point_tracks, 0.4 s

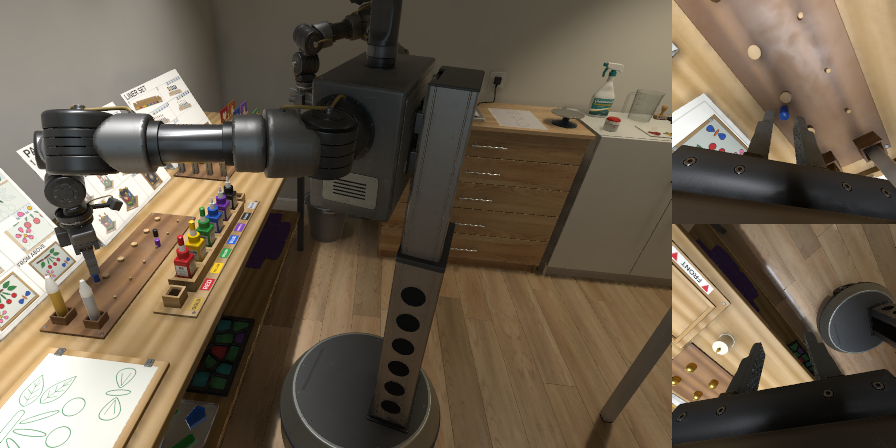R -112 -367 1479, -5 84 54, 86 31 -40, 50. L -570 97 950, -5 84 54, 60 46 -66, 25. Base. Camera 668, 5 -84 -54
0: (304.5, 88.8, 1.414)
1: (296.2, 120.3, 1.493)
2: (312.2, 124.4, 1.465)
10: (76.5, 221.1, 0.886)
11: (93.4, 269.6, 0.935)
12: (89.4, 259.4, 0.965)
base: (0.000, 0.000, 0.000)

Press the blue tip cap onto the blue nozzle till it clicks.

0: (304.4, 88.8, 1.414)
1: (296.2, 120.3, 1.494)
2: (312.2, 124.4, 1.465)
10: (79.5, 231.1, 0.899)
11: (94.8, 275.4, 0.957)
12: (93.0, 270.9, 0.971)
